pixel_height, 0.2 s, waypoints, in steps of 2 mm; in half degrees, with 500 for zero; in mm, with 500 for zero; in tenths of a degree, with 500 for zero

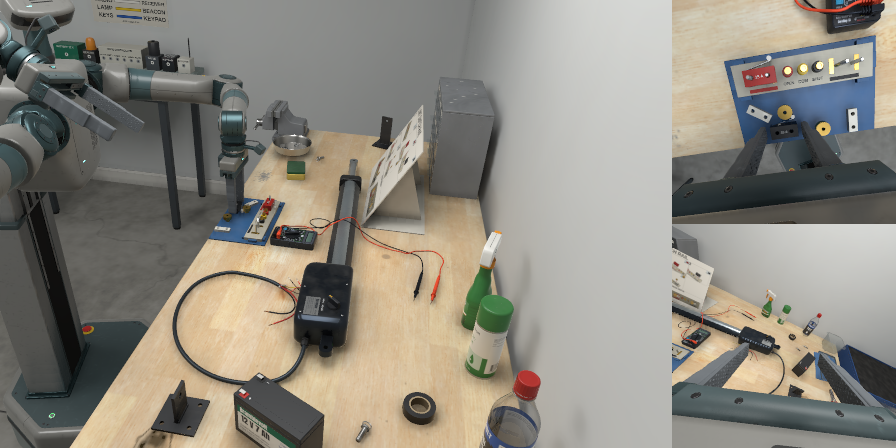R -367 361 905, 85 50 -15, -1 -27 -96, 128. L -263 793 1420, 0 100 0, -15 0 -99, 63. Base. Camera 1721, 3 51 86, 100 -6 0

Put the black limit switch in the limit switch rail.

R122127680500500500500 L235202464500500500473 B500500500
